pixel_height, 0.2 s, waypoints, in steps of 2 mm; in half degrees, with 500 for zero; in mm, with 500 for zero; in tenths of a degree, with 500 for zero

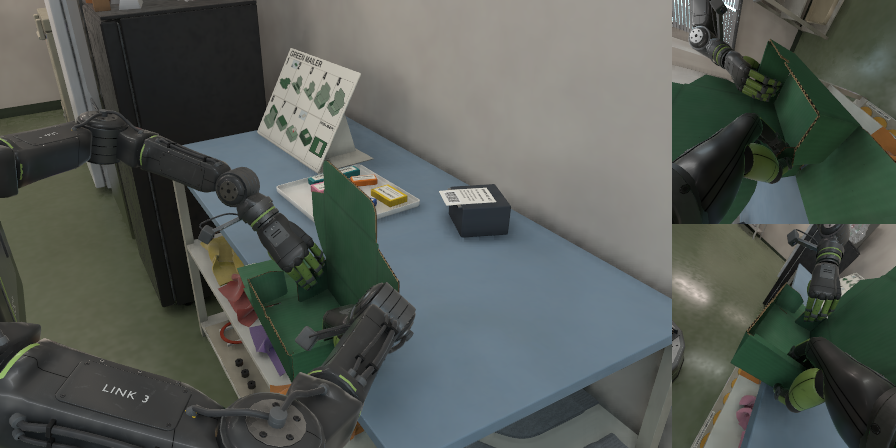R -15 653 725, -5 99 11, -37 -12 92, 21, tips 16 35 122, 21 70 125, 5 71 125, -12 75 121, -28 89 109. L -78 632 929, 43 88 21, -45 1 89, 0, tips 16 -38 124, 21 -51 126, 6 -49 125, -12 -47 121, -27 -47 109. Base. Camera 1437, -2 48 88, 100 3 0

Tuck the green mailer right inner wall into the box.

R340363390499500500485t502520492i499482495m500494498r500497500l500498500 L304287395500501503500t504466482i498523489m499509495r500501499l500500500 B500500500
